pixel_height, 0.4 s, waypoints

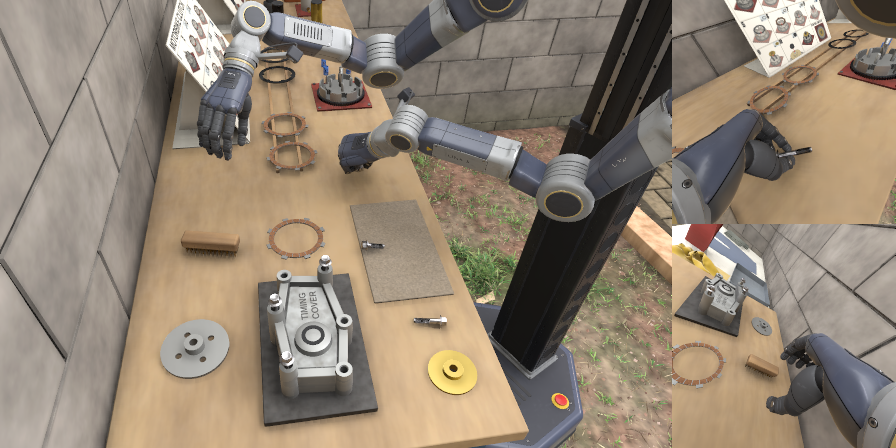R -192 546 804, -9 96 -25, -24 -26 -94, 63, tips 15 8 125, 21 85 126, 4 86 125, -13 85 122, -28 88 109. L 64 685 941, 14 90 42, 95 1 -32, 0, tips 15 -34 124, 17 -54 126, 7 -43 71, -10 -40 63, -21 -39 57. Base. Camera 718, 1 68 73, 100 -1 0

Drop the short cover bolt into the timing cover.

R233145172500500500501t500500500i500500500m500500500r500500500l500500500 L358174064478508515501t502491498i501509497m500500495r500500496l500499497 B500500500
